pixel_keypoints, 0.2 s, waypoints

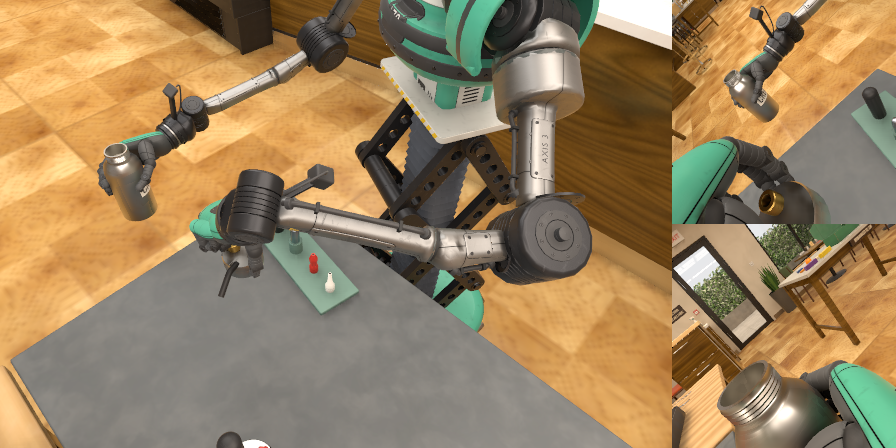R -420 -77 969, -6 89 -46, -100 -5 3, 49, tips 15 13 123, 20 76 124, 4 78 125, -13 82 121, -27 89 109. L -139 45 726, -1 67 74, 62 58 -52, 53, tips 15 -13 124, 25 -81 126, 6 -80 126, -11 -43 56, -22 -42 51. Base. Camera 794, 1 -67 -74

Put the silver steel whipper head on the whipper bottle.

R302366499300441500274439500t502541490i500477495m501486496r500493499l500499500 L394458498417562505396526493t501486498i499507499m501509498r501501501l500500500 B499511450
